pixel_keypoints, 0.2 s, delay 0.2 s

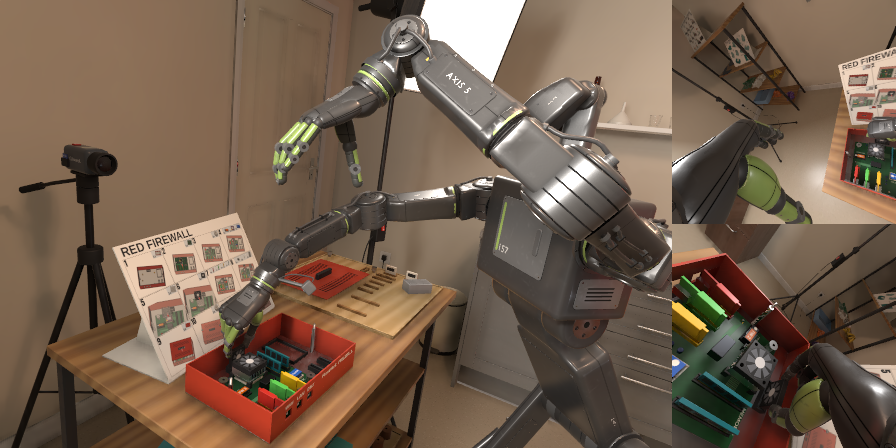R -214 271 903, -25 91 33, -52 16 -84, 20, tips 14 24 124, 14 72 125, 6 45 63, -10 43 56, -22 42 51. L -24 -70 618, -11 96 25, 97 4 25, 96, tips 15 12 123, 21 -106 124, 4 -106 125, -13 -107 122, -28 -104 102. Base. Camera 568, 11 -96 -25

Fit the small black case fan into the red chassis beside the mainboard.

R412620502405686495398693509t502526492i504473491m500500500r500500500l500500500 L491305500 B500500500
